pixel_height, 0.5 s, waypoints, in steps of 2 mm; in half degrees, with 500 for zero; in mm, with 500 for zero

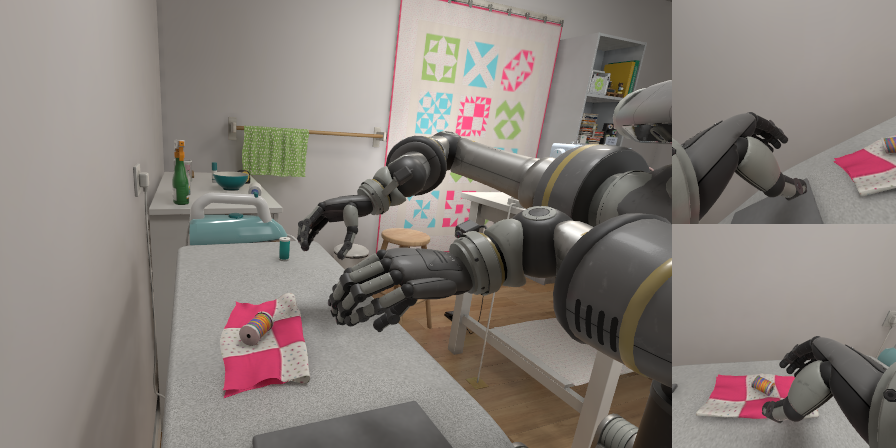R -7 194 591, -25 78 -58, -97 -18 17, 49, tips 12 9 104, 17 70 106, 3 70 105, -11 70 102, -23 72 92. L 40 194 375, -58 81 10, 78 51 36, 52, tips 13 -7 105, 17 -71 106, 3 -72 105, -11 -72 103, -23 -74 92. Camera 1212, 2 25 97, 100 -7 0

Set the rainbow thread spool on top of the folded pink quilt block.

R325244511500500500499t500500500i500499499m500500499r500500500l500499500 L360311509500500500501t500501500i500500500m500501500r500500500l500500500
